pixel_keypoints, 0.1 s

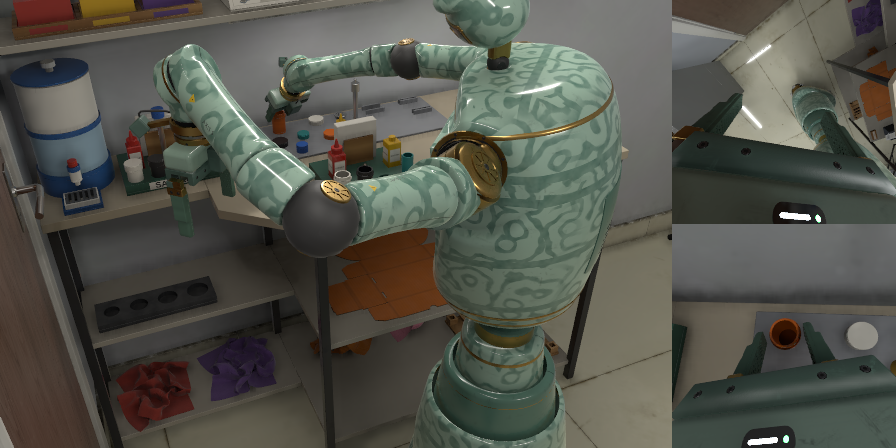R -161 -308 1946, -34 36 87, 81 -37 46, 52. L -195 -25 1062, 3 83 56, 39 -52 76, 110. Base. Camera 889, -3 -83 -56

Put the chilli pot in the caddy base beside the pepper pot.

R454301500433340502451330499 L361369500
